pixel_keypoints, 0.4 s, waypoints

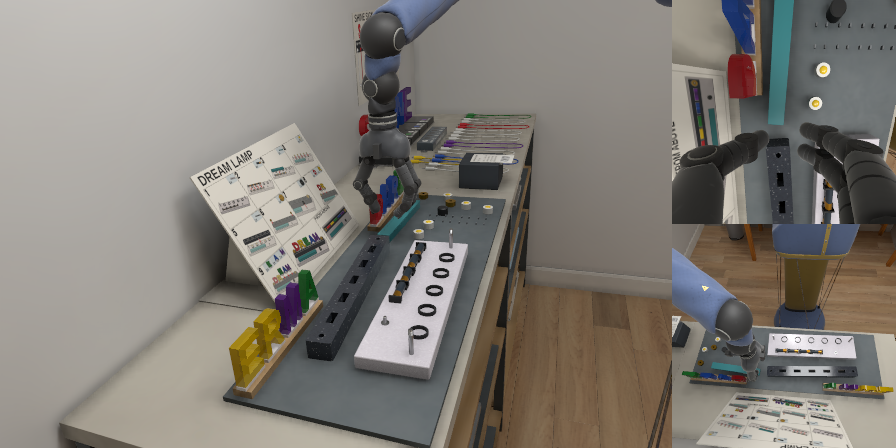R 116 -41 1180, 9 92 39, 90 8 -42, 38, tips 0 -31 177, 15 29 178, -15 29 178. Base. Camera 1392, -9 -92 -39

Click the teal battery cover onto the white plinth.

R547404533538477534563480532t500500500i500500500m500500501 B500500500
